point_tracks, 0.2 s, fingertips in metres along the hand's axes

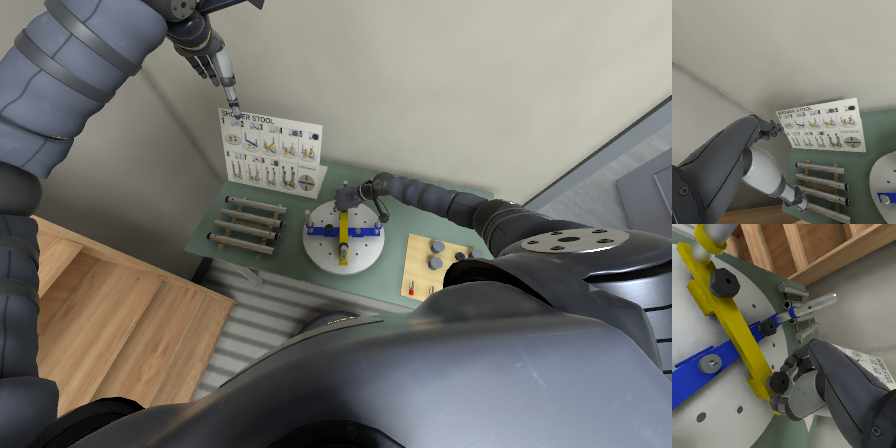R 31 -62 863, -9 12 99, -97 22 -12, 21, tips 15 21 124, 17 71 125, 7 45 69, -10 40 63, -22 41 56. L -211 -263 457, 0 47 88, 34 83 -44, 96, tips 15 12 123, 21 -106 124, 4 -106 125, -13 -107 122, -28 -104 102. Base. Head -20 62. Camera 820, 0 -47 -88
0: (347.7, 200.1, 0.744)
1: (348.2, 205.7, 0.865)
2: (337.9, 208.0, 0.860)
3 thumb: (0.015, 0.021, 0.124)
4 index: (0.017, 0.071, 0.125)
5 middle: (0.007, 0.045, 0.069)
6 ring: (-0.010, 0.040, 0.063)
7 little: (-0.022, 0.041, 0.056)
10: (200.3, 19.2, 0.351)
11: (235.6, 111.4, 0.432)
12: (227.8, 78.5, 0.483)
13 thumb: (0.015, 0.012, 0.123)
14 index: (0.021, -0.106, 0.124)
15 middle: (0.004, -0.106, 0.125)
16 ring: (-0.013, -0.107, 0.122)
17 little: (-0.028, -0.104, 0.102)
base: (0.000, 0.000, 0.000)
head: (-0.348, 1.082)

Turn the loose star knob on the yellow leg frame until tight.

0: (347.8, 200.2, 0.745)
1: (347.1, 206.0, 0.865)
2: (339.1, 207.8, 0.861)
3 thumb: (-0.003, 0.029, 0.124)
4 index: (0.034, 0.063, 0.125)
5 middle: (0.007, 0.044, 0.069)
7 little: (-0.021, 0.041, 0.055)
10: (200.4, 19.2, 0.351)
11: (235.7, 111.3, 0.432)
12: (227.9, 78.6, 0.483)
head: (-0.345, 1.081)
